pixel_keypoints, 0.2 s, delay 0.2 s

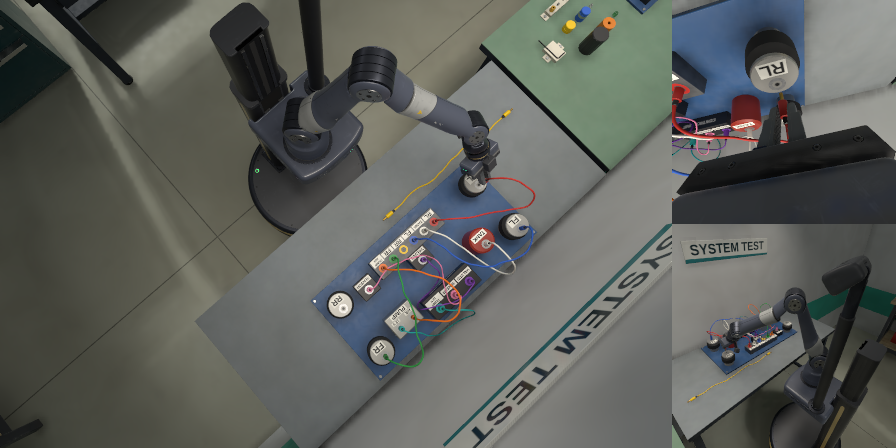R 444 -137 1250, 41 50 76, 69 -71 9, 12. Base. Camera 1370, 0 -14 -99

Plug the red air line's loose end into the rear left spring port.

R639393503644434503648427502 B500500500
